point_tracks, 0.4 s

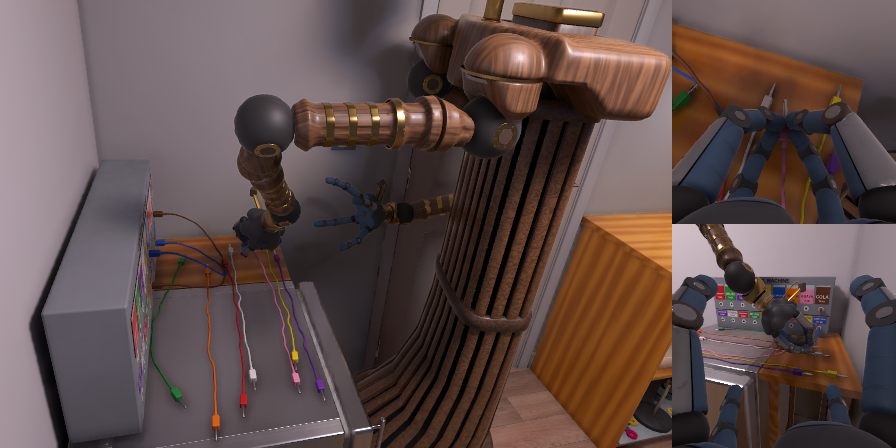R 1 -34 1511, -82 1 -57, -54 31 78, 195, tips 0 -110 179, 109 0 179, 0 109 179, -109 0 179. L -269 53 1480, -49 31 82, 33 -80 50, 13, tips 0 16 175, 12 0 174, 3 -16 176, -19 4 176. Base. Camera 810, 10 -89 -45
0: (365.4, 212.5, 1.579)
1: (355.2, 200.5, 1.426)
2: (317.7, 222.8, 1.595)
3: (0.000, -0.110, 0.179)
4: (0.109, 0.000, 0.179)
5: (0.000, 0.109, 0.179)
6: (-0.109, 0.000, 0.179)
10: (261.5, 228.4, 1.382)
11: (249.6, 235.9, 1.488)
12: (245.1, 244.6, 1.471)
13: (0.000, 0.016, 0.175)
14: (0.012, 0.000, 0.174)
15: (0.003, -0.016, 0.176)
16: (-0.019, 0.004, 0.176)
base: (0.000, 0.000, 0.000)

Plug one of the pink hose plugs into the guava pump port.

0: (365.3, 212.5, 1.580)
1: (355.2, 200.5, 1.427)
2: (317.6, 222.9, 1.595)
10: (262.0, 225.2, 1.375)
11: (249.1, 234.7, 1.478)
12: (246.3, 240.0, 1.468)
13: (0.000, 0.015, 0.175)
14: (0.012, 0.000, 0.173)
15: (0.000, -0.011, 0.173)
16: (-0.013, 0.000, 0.173)
